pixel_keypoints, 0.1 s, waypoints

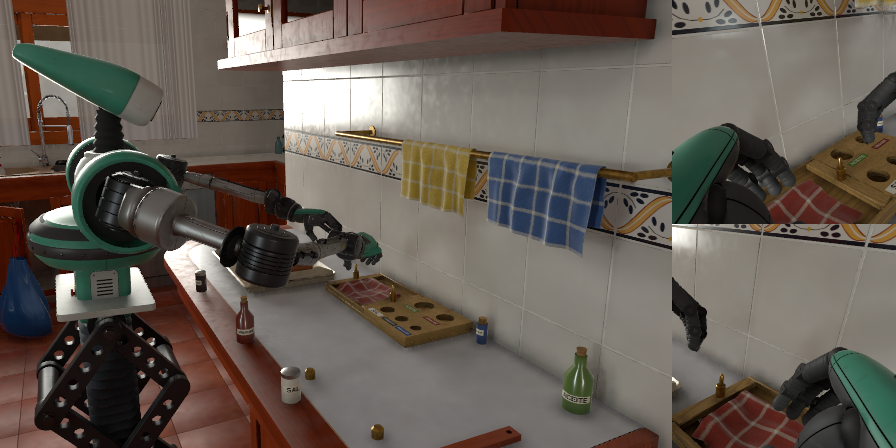R 49 97 1481, -13 62 78, 65 -55 54, 30, tips 15 24 125, 21 69 125, 4 70 125, -13 70 121, -28 72 109. L -23 52 1623, 39 86 -32, -91 42 2, 30, tips 15 -24 125, 21 -69 125, 4 -70 125, -13 -70 122, -27 -72 109. Base. Camera 591, -1 -97 -23

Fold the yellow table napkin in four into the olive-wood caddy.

R541507482515546485527536483t500500500i500501500m500499500r500501500l500500500 L480462516480514499499506502t500501500m500501500l500500500 B501501500
